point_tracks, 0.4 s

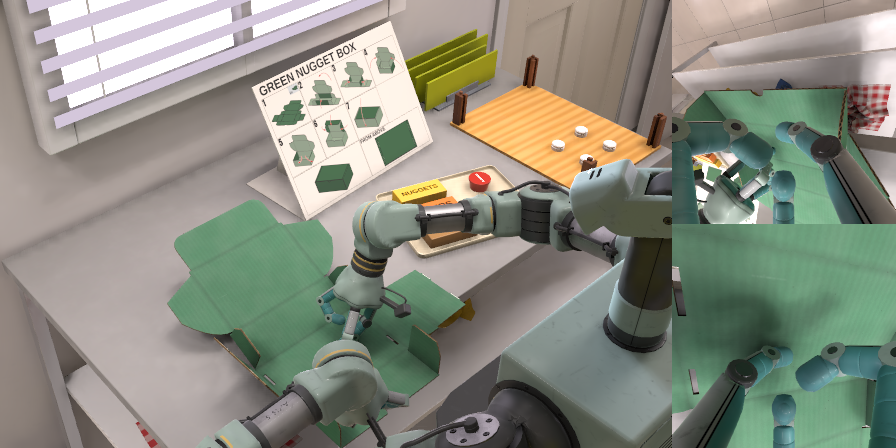R 15 207 1571, -25 87 42, -89 -4 -45, 10, tips 0 1 146, 17 10 109, -16 9 108. L 44 288 1387, 14 37 92, -50 83 -26, 9, tips 0 0 147, 17 -9 108, -16 -10 108. Base. Camera 1164, 0 -78 -63
0: (361.3, 282.2, 1.520)
1: (350.7, 338.6, 1.578)
2: (335.9, 338.9, 1.564)
3: (0.000, 0.001, 0.146)
4: (0.017, 0.010, 0.109)
5: (-0.016, 0.009, 0.108)
10: (353.7, 391.3, 1.277)
11: (358.0, 413.9, 1.383)
12: (367.1, 397.5, 1.391)
13: (0.000, 0.000, 0.147)
14: (0.017, -0.009, 0.108)
15: (-0.016, -0.010, 0.108)
base: (0.000, 0.000, 0.000)

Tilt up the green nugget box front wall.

0: (361.9, 285.4, 1.525)
1: (354.7, 341.6, 1.585)
2: (334.5, 342.2, 1.567)
3: (0.000, -0.017, 0.154)
4: (0.017, 0.009, 0.109)
5: (-0.017, 0.009, 0.109)
10: (380.4, 409.3, 1.300)
11: (378.0, 430.5, 1.407)
12: (380.9, 412.3, 1.417)
13: (0.000, 0.000, 0.146)
